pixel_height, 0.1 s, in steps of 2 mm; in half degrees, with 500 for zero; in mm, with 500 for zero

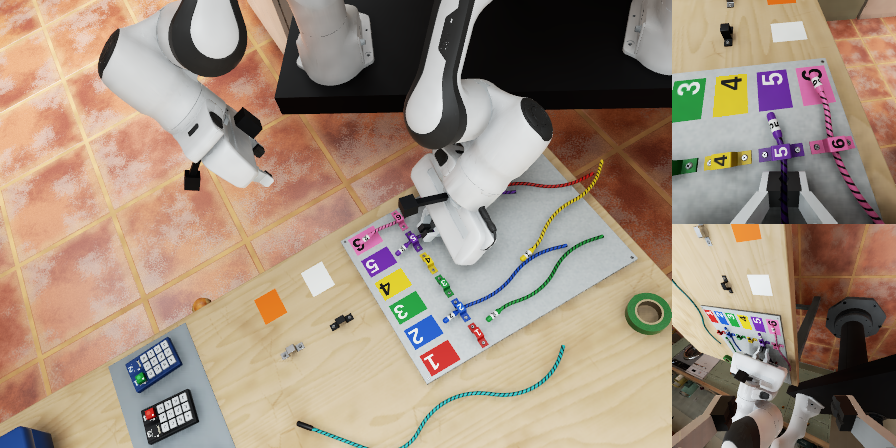R -289 774 531, 51 84 -18, -32 38 87, 80. L -37 948 467, -64 74 -23, -34 0 94, 5. Camera 1793, -18 87 46, 98 21 0

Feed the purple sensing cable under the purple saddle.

R260162510 L425230423500500500515
